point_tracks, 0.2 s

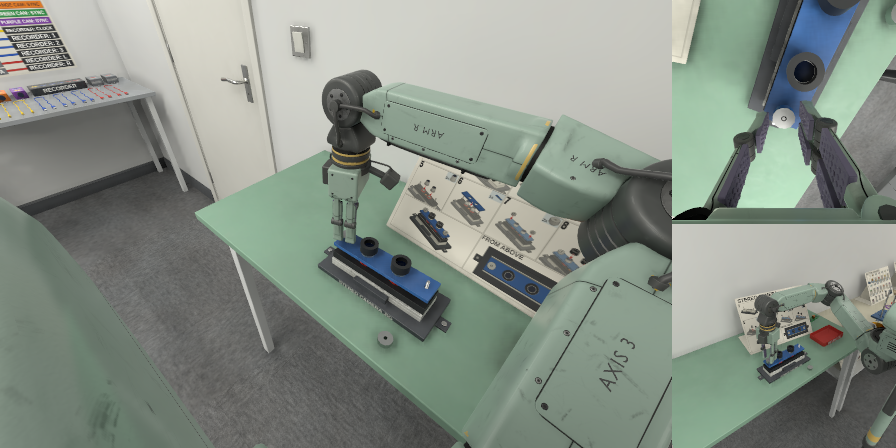R 25 5 566, 0 76 64, -35 60 -72, 34. Base. Camera 477, 0 -76 -64
0: (349.1, 173.5, 0.488)
1: (351.3, 217.7, 0.585)
2: (342.9, 233.9, 0.547)
base: (0.000, 0.000, 0.000)

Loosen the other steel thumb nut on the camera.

0: (348.9, 179.4, 0.496)
1: (351.2, 222.1, 0.593)
2: (342.6, 238.3, 0.554)
